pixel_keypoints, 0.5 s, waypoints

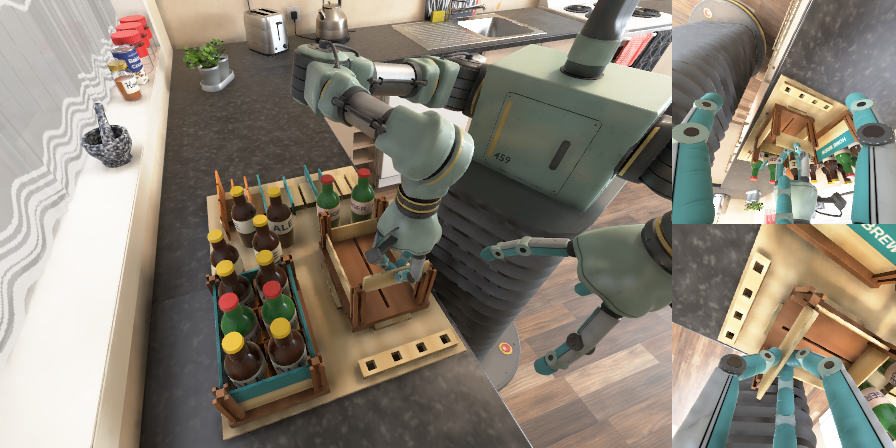R 107 80 551, -4 71 70, -30 -68 67, 1, tips 0 -10 146, 5 5 145, -4 5 145. L 264 96 407, -23 49 84, -27 80 -53, 142, tips 0 82 147, 71 -41 147, -71 -40 147. Base. Camera 607, -2 -69 -72

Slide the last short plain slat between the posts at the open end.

R564543600562621569549586603t500527481i470481471m530480470 L797557500708707500698531500t500500500i501500500m500500500 B500500500
